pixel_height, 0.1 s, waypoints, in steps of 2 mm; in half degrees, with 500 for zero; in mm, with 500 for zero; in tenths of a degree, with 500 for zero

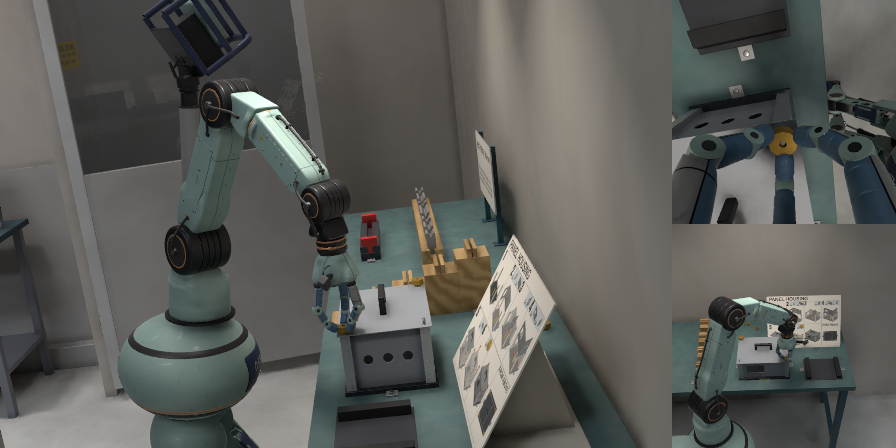R -71 624 1669, 0 100 -1, -73 0 68, 19, tips 0 -18 147, 15 9 147, -14 9 146. Base. Camera 1636, -3 24 97, 99 13 0

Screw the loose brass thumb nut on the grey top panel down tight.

R341321507500500500516t500492499i508504500m493504500 B500500500
